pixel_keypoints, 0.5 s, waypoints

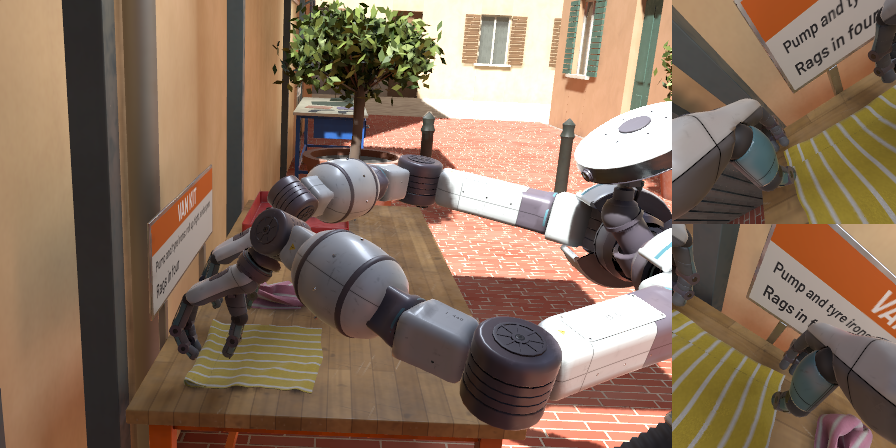R -223 162 1452, -8 96 26, -100 -7 -2, 43, tips 21 26 153, 30 90 155, 6 90 154. L -225 221 1222, -8 97 25, 100 8 1, 39, tips 21 -29 153, 30 -88 155, 6 -88 155. Base. Camera 1459, 4 -97 -26

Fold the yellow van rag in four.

R438544502455623502420621503t500494500i500505500m500505500 L425600503444694503404692503t500508500i500493500m500493500 B500500500
